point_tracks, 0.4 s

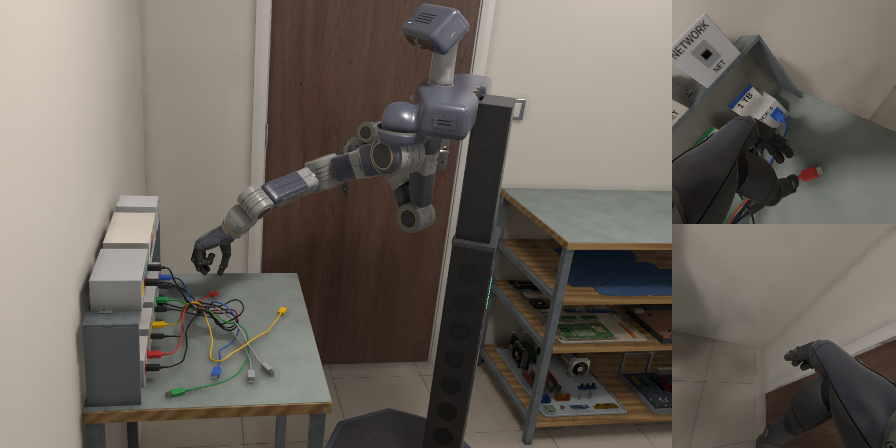R -20 -111 2239, -8 93 36, -95 -18 26, 96, tips 15 -12 123, 21 106 124, 4 106 125, -13 107 122, -28 104 102. L -313 116 1736, -6 91 41, 98 14 -15, 22, tips 15 -28 124, 23 -65 126, 6 -65 125, -10 -40 66, -21 -39 59. Base. Camera 834, 8 -93 -36
0: (331.8, 153.9, 2.196)
1: (345.9, 192.1, 2.224)
2: (312.4, 186.3, 2.254)
3: (0.015, -0.012, 0.123)
4: (0.021, 0.106, 0.124)
5: (0.004, 0.106, 0.125)
6: (-0.013, 0.107, 0.122)
7: (-0.028, 0.104, 0.102)
10: (211.7, 225.7, 1.687)
11: (219.9, 269.8, 1.733)
12: (204.4, 267.4, 1.739)
13: (0.015, -0.028, 0.124)
14: (0.023, -0.065, 0.126)
15: (0.006, -0.065, 0.125)
16: (-0.010, -0.040, 0.066)
17: (-0.021, -0.039, 0.059)
base: (0.000, 0.000, 0.000)

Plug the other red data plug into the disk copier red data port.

0: (331.7, 153.8, 2.196)
1: (345.9, 192.0, 2.224)
2: (312.4, 186.3, 2.254)
10: (211.9, 232.7, 1.698)
11: (219.4, 277.2, 1.739)
12: (204.8, 273.9, 1.750)
14: (0.023, -0.066, 0.126)
15: (0.006, -0.066, 0.125)
